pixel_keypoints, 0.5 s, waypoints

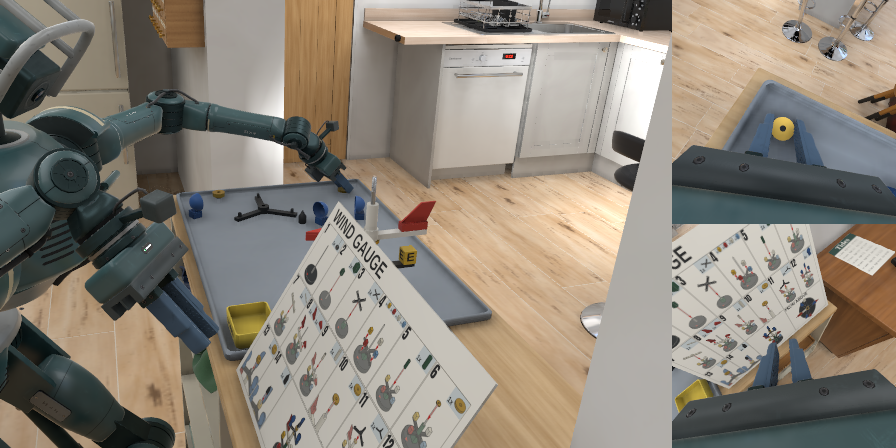R -144 117 706, 63 75 20, -19 40 -90, 16. L 20 -98 1665, 53 54 65, 55 37 -75, 28. Base. Camera 1450, 4 -91 -41

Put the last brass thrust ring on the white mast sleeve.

R288537500 L472368385506423385504419375
